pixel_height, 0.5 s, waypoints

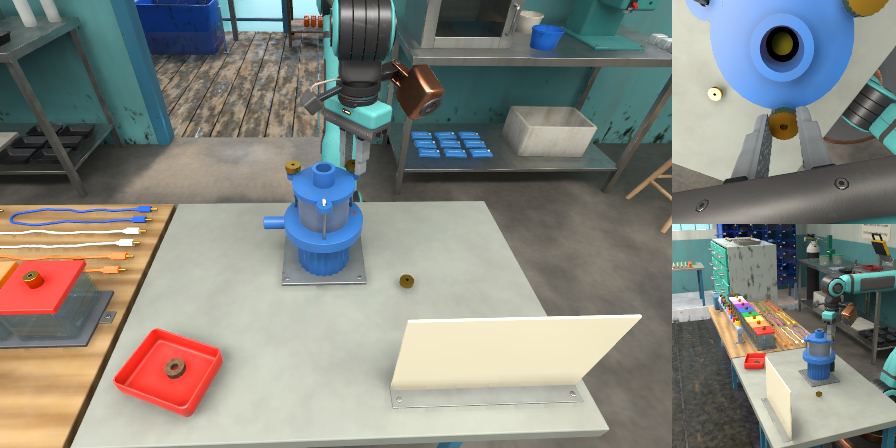R 39 361 572, 0 100 0, -70 0 72, 24. Camera 582, 1 66 75, 100 -2 0

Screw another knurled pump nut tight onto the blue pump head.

R352163220500644500491
